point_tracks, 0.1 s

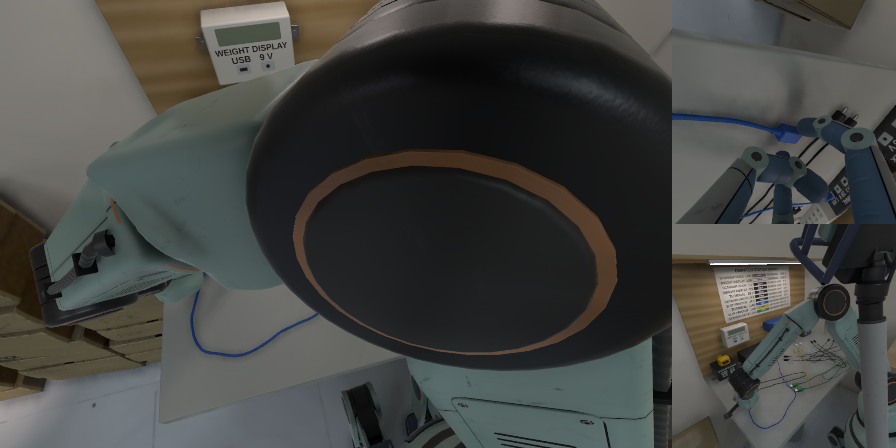R -224 69 560, 5 7 100, 8 -99 7, 36, tips 0 28 102, 22 11 146, -22 11 146. Base. Head -15 56. Camera 1371, 0 -56 -83
0: (165.2, 267.7, 0.440)
1: (203.5, 279.5, 0.558)
2: (207.0, 246.9, 0.562)
3: (0.000, 0.028, 0.102)
4: (0.022, 0.011, 0.146)
5: (-0.022, 0.011, 0.146)
base: (0.000, 0.000, 0.000)
head: (-0.259, 0.976)

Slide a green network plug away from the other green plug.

0: (165.2, 267.7, 0.440)
1: (203.5, 278.9, 0.558)
2: (206.9, 247.5, 0.562)
4: (0.020, 0.011, 0.146)
5: (-0.020, 0.011, 0.147)
